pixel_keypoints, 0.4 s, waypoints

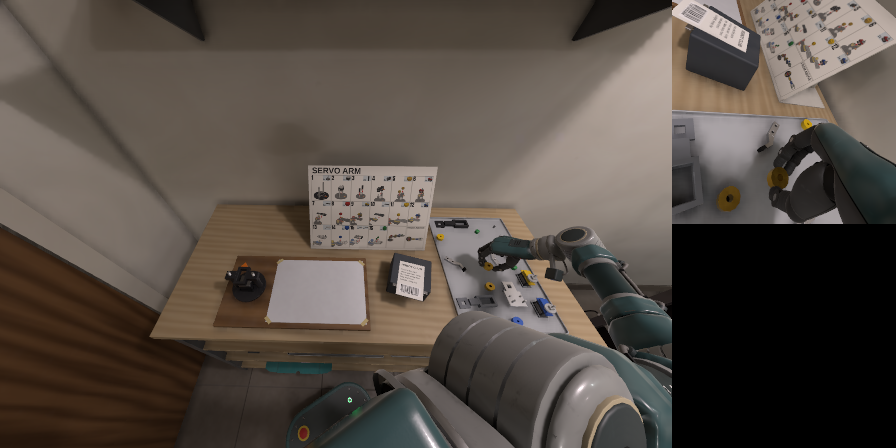R 494 132 720, 1 64 77, -74 -51 43, 19, tips 14 30 124, 24 64 125, 7 63 125, -10 41 57, -22 41 52. Base. Head -29 50. Camera 703, 0 -64 -77

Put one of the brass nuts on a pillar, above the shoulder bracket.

R651519447635557458626549450t501509498i499494499m500498500r500502499l500500500 B500499500 E500500
